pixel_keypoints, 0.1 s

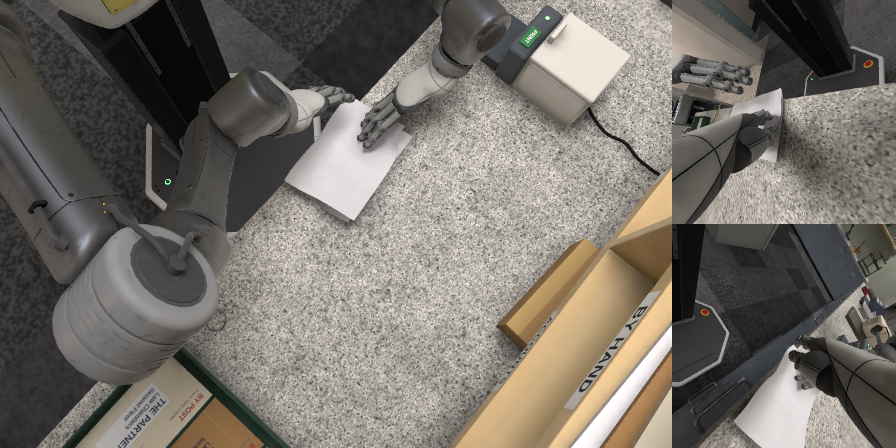R -51 -132 930, 12 53 84, 46 -78 43, 39, tips 30 105 101, 29 155 104, 5 165 110, -19 156 105. L 161 -183 1002, 29 49 82, 95 -22 -21, 39, tips 30 -105 101, 29 -155 104, 4 -166 110, -19 -156 105. Camera 953, -1 -23 -97

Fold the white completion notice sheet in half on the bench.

R460305517466399517480364514t500500500i500499500m500500500r500500500 L575278500604342499569356500t500501500i500500500m500500500
